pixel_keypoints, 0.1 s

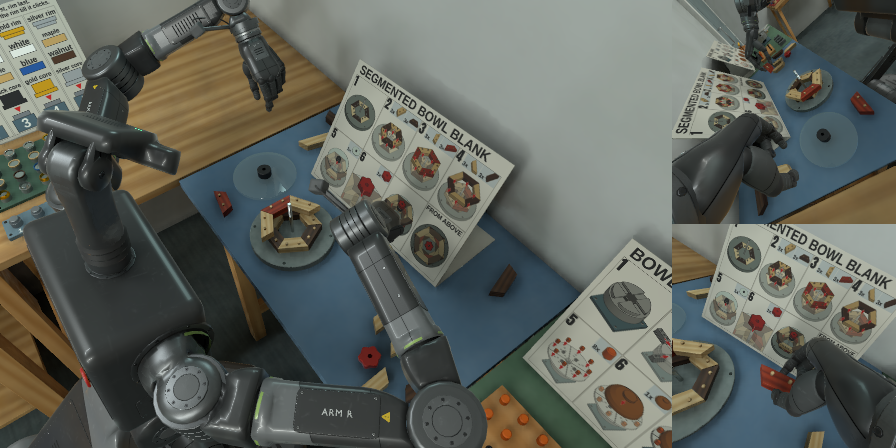R 54 23 1012, -21 44 87, 67 -58 46, 11, tips 15 28 124, 15 64 125, 7 45 62, -10 42 56, -22 42 51. L -170 -286 1193, 0 61 79, -59 -64 49, 22, tips 15 -21 124, 15 -72 125, 6 -44 74, -10 -40 66, -21 -39 60. Base. Camera 931, -1 -61 -79

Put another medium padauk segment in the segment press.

R532462505513507510520500503t501515495i502484495m500500500r499500501l500500500 L420248500423309499430321502t500500500i500500500m500500500r500500499l500500500 B500500500
